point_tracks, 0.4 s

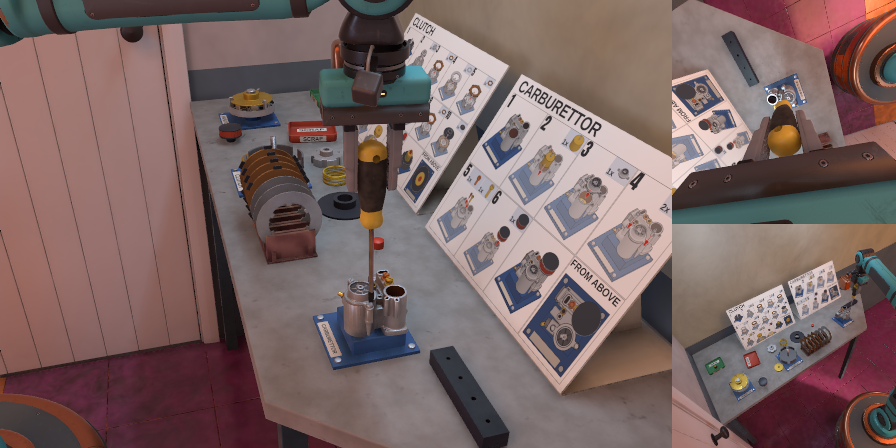R 40 -51 730, 1 86 50, -99 5 -8, 33. Camera 581, 0 -87 -50
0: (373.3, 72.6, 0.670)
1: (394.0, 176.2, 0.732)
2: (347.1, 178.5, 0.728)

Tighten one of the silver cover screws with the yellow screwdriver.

0: (373.2, 73.2, 0.667)
1: (378.3, 171.0, 0.744)
2: (361.9, 186.3, 0.710)
